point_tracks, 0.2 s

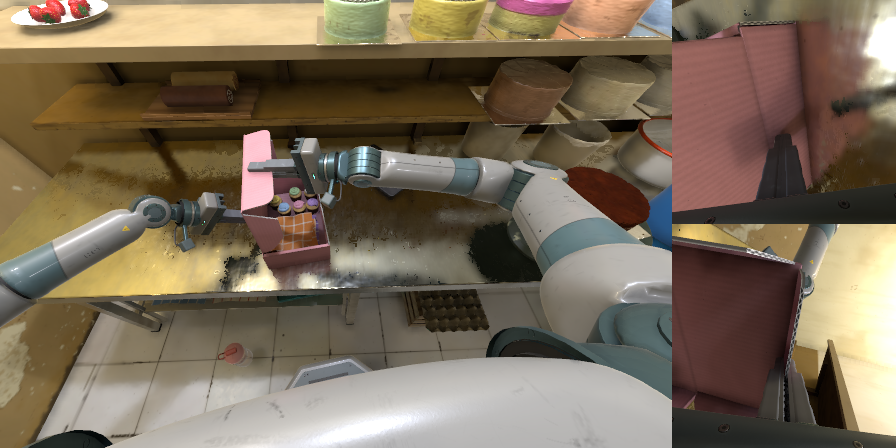R -192 -130 586, -97 -4 23, -18 -54 -82, 2. L -239 -18 741, 68 4 74, -64 54 55, 0. Base. Head -12 54. Camera 661, 0 -58 -81
0: (301.8, 167.3, 0.558)
1: (256.3, 171.4, 0.595)
2: (252.1, 164.6, 0.576)
10: (214.0, 214.4, 0.653)
11: (253.9, 218.8, 0.747)
12: (257.0, 215.1, 0.736)
base: (0.000, 0.000, 0.000)
head: (-0.201, 0.948)

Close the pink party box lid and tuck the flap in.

0: (297.1, 158.7, 0.537)
1: (255.2, 168.9, 0.589)
2: (250.0, 163.2, 0.573)
10: (214.0, 214.4, 0.653)
11: (253.9, 218.9, 0.747)
12: (257.0, 215.1, 0.736)
